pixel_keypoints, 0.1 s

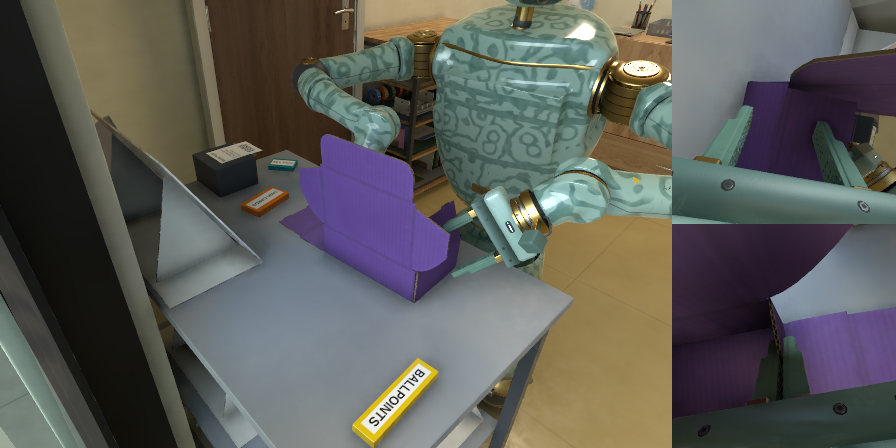R 2 6 880, -37 92 10, -75 -36 55, 2. L 183 46 718, -76 45 47, -51 -86 -1, 60. Base. Camera 534, 0 -83 -55

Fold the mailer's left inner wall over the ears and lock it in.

R523419500503506502497501498 L664480535586507525610564520 B500500500
